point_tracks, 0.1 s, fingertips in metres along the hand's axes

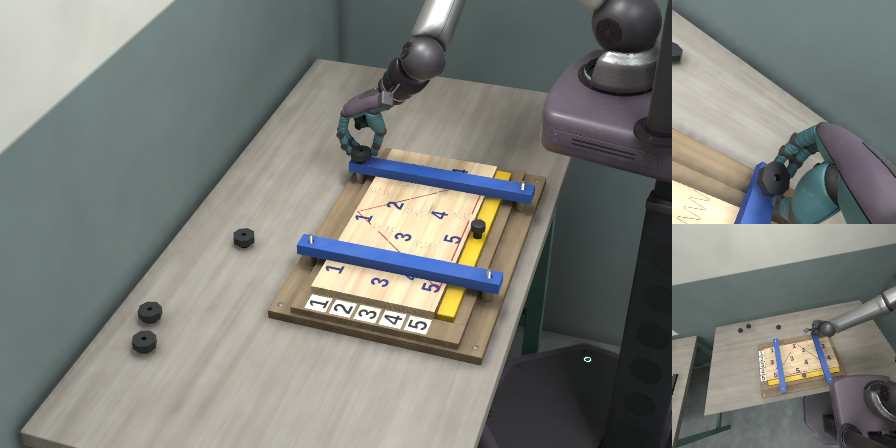R 49 -142 2020, 2 81 59, -90 -24 36, 25, tips 8 25 123, 24 68 125, 5 62 123, -10 43 56, -22 42 51. Base. Camera 1148, -2 -81 -59
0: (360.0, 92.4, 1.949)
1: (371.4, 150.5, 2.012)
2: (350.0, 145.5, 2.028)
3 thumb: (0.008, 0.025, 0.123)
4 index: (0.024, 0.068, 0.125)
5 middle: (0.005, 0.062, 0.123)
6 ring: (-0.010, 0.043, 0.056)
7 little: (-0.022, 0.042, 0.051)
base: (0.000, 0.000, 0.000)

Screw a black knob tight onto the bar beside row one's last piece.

0: (358.4, 92.7, 1.945)
1: (364.8, 151.4, 2.007)
2: (352.7, 146.1, 2.023)
3 thumb: (0.030, 0.063, 0.106)
4 index: (0.020, 0.047, 0.117)
5 middle: (0.005, 0.053, 0.119)
6 ring: (-0.010, 0.043, 0.055)
7 little: (-0.021, 0.041, 0.051)
